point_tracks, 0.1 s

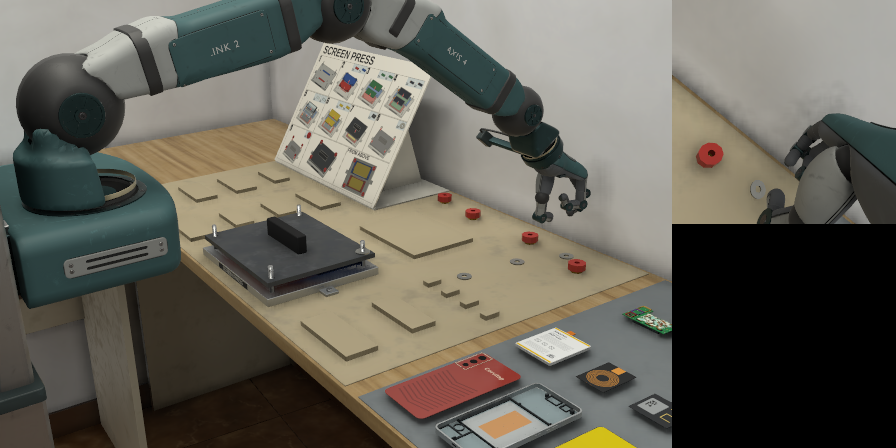R 372 -5 1361, 4 93 37, 88 -21 43, 18, tips 17 23 107, 17 70 107, 6 43 74. Base. Camera 568, -3 -93 -36
0: (563.6, 150.4, 1.317)
1: (550.2, 222.4, 1.353)
2: (567.9, 217.6, 1.370)
3: (0.017, 0.023, 0.107)
4: (0.017, 0.070, 0.107)
5: (0.006, 0.043, 0.074)
base: (0.000, 0.000, 0.000)

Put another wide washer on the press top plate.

0: (563.0, 165.3, 1.327)
1: (550.6, 236.3, 1.363)
2: (567.9, 231.3, 1.379)
3: (0.017, 0.024, 0.107)
